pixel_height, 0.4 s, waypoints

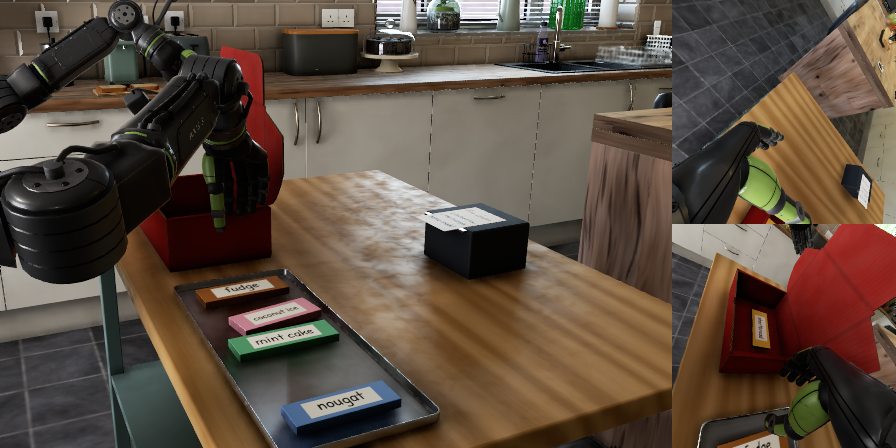R -151 301 964, 0 100 1, 11 -1 99, 54, tips 15 12 125, 21 81 125, 4 82 125, -12 82 122, -27 83 109. L -228 178 1399, 68 32 -66, -37 -63 -69, 96, tips 15 12 123, 21 -106 124, 4 -106 125, -13 -107 122, -28 -104 102. Base. Camera 403, 0 31 95, 100 -1 0

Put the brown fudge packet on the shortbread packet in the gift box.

R238243076500443499500t500500500i500500500m501500500r500500500 L216085225 B500500500
